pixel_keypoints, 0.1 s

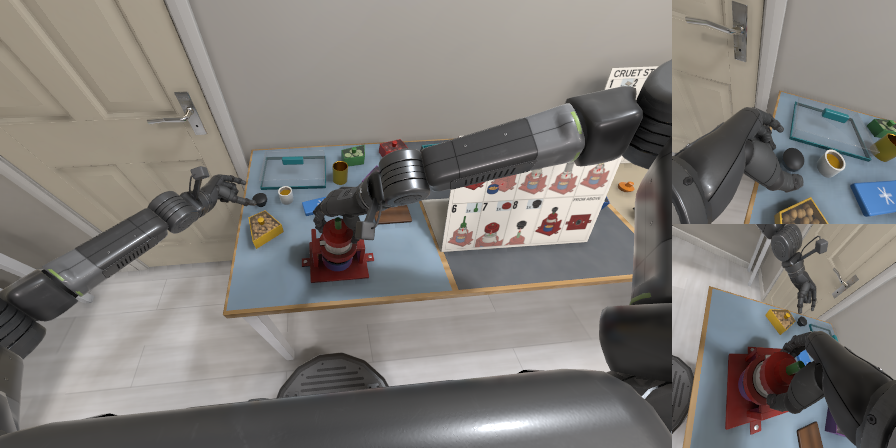R 6 19 563, 1 60 80, -89 -36 28, 63, tips 15 9 124, 24 86 125, 6 87 125, -10 42 56, -22 42 51. L -262 -94 728, 67 8 74, 49 71 -52, 52, tips 15 -1 124, 15 -92 126, 6 -44 74, -10 -40 66, -22 -39 60. Base. Head -5 53. Camera 599, 0 -59 -81

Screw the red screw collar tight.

R502456502512524496492497508t502524497i498487499m500489499r500500501l500500500 L367439499t500500500i500501500m500500500r500500500l500500500 B500500500
